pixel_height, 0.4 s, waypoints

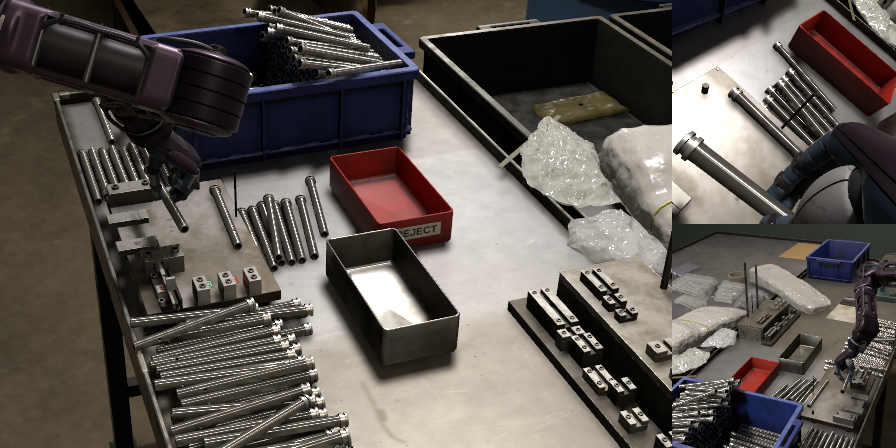R -231 799 1383, -27 96 1, 88 24 41, 8, tips 12 28 104, 18 49 106, 5 50 105, -9 36 47, -18 35 43. Camera 906, 1 52 85, 100 -2 0

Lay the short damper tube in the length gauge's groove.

R141195093500500501492t503522491i499484494m500492496r500499500l500500500
